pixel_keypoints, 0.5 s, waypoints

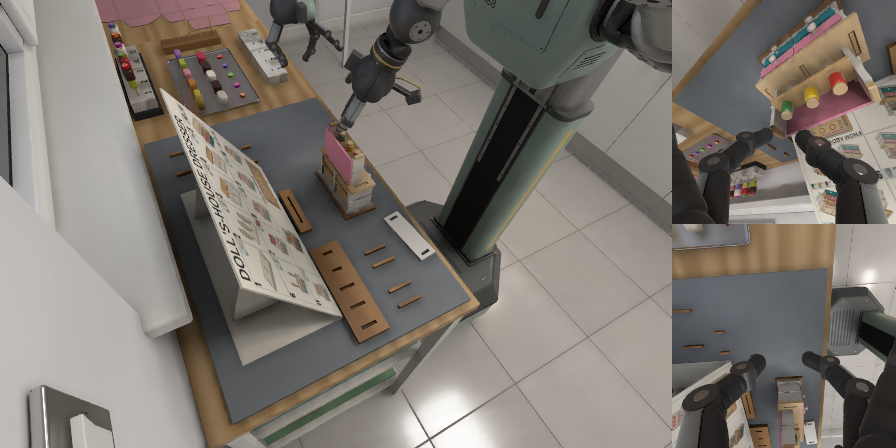R -92 -378 842, -3 58 81, 88 -36 30, 36, tips 0 -28 145, 23 102 130, 0 26 147, -23 102 129. L 17 -210 741, -43 44 79, -25 78 -57, 21, tips 0 21 145, 23 -103 129, 0 -19 147, -23 -103 129. Base. Camera 1471, 5 -58 -81

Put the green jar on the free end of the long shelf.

R455165500446255499471246501t500500500i500500501m500500500r500500500 L537297535504371529509349532t500500500i500501501m500500500r500500500 B500500500
